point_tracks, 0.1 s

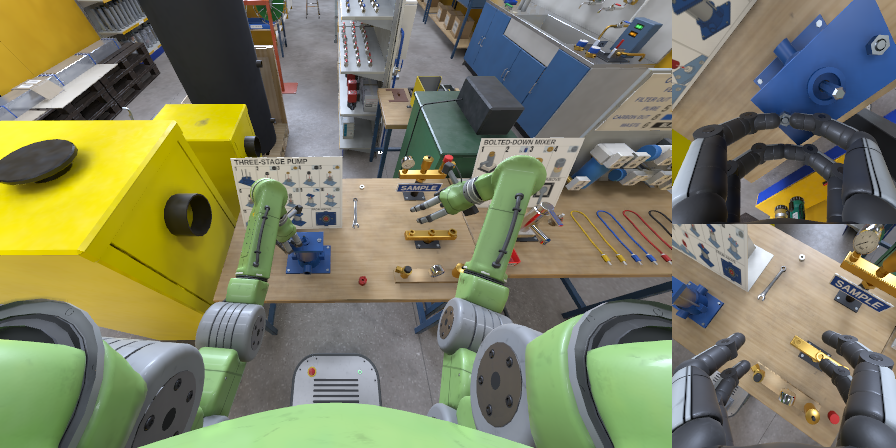R 281 -51 672, -28 16 95, 82 -47 33, 86, tips 19 -51 147, 18 51 147, -18 51 147, -18 -50 147. L -169 72 766, 0 57 82, 74 55 -39, 8, tips 19 12 130, 18 -12 131, -18 -4 130, -18 6 129. Base. Head 0 55. Camera 810, 0 -57 -82
0: (461.2, 194.7, 0.559)
1: (416.2, 214.0, 0.655)
2: (440.3, 198.3, 0.690)
3: (0.019, -0.051, 0.147)
4: (0.018, 0.051, 0.147)
5: (-0.018, 0.051, 0.147)
6: (-0.018, -0.050, 0.147)
10: (278.6, 223.9, 0.668)
11: (288.4, 246.4, 0.761)
12: (283.0, 241.6, 0.772)
13: (0.019, 0.012, 0.130)
14: (0.018, -0.012, 0.131)
15: (-0.018, -0.004, 0.130)
16: (-0.018, 0.006, 0.129)
base: (0.000, 0.000, 0.000)
head: (0.001, 0.959)

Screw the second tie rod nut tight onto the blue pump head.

0: (461.1, 194.6, 0.559)
1: (416.1, 213.9, 0.656)
2: (440.3, 198.3, 0.690)
6: (-0.018, -0.051, 0.147)
10: (277.9, 222.7, 0.672)
11: (286.1, 245.0, 0.765)
12: (284.0, 240.6, 0.775)
13: (0.019, -0.002, 0.121)
14: (0.018, 0.012, 0.114)
15: (-0.018, 0.016, 0.114)
16: (-0.018, -0.014, 0.114)
base: (0.000, 0.000, -0.001)
